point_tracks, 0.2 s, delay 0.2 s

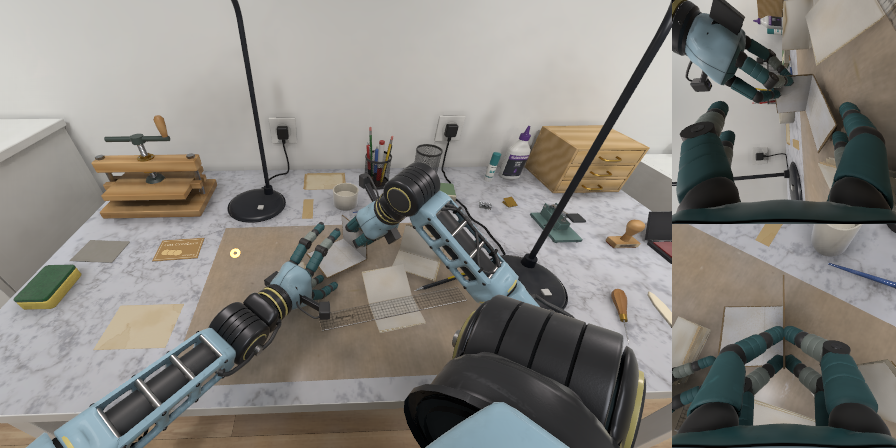R 58 24 670, -28 36 89, 86 -33 40, 0, tips 19 -6 130, 19 6 131, -19 6 130, -19 -6 130. L -20 70 603, 56 -41 71, -4 85 52, 112, tips 19 66 131, 19 -66 131, -19 -66 131, -19 66 131. Head -47 39. Camera 1275, 0 -78 -63
0: (383.8, 212.9, 0.563)
1: (357.4, 235.2, 0.666)
2: (364.7, 232.2, 0.674)
3: (0.019, -0.006, 0.130)
4: (0.019, 0.006, 0.131)
5: (-0.019, 0.006, 0.130)
6: (-0.019, -0.006, 0.130)
10: (284.5, 292.3, 0.518)
11: (324.6, 282.3, 0.638)
12: (325.8, 230.4, 0.569)
13: (0.019, 0.066, 0.131)
14: (0.019, -0.066, 0.131)
15: (-0.019, -0.066, 0.131)
16: (-0.019, 0.066, 0.131)
head: (-0.819, 0.680)

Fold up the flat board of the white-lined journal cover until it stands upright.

0: (386.6, 216.1, 0.553)
1: (359.6, 238.7, 0.656)
2: (367.0, 235.6, 0.664)
3: (0.019, 0.007, 0.123)
4: (0.019, -0.015, 0.118)
5: (-0.019, -0.014, 0.118)
6: (-0.019, 0.014, 0.118)
10: (284.6, 284.9, 0.533)
11: (323.2, 274.4, 0.654)
12: (321.4, 223.2, 0.585)
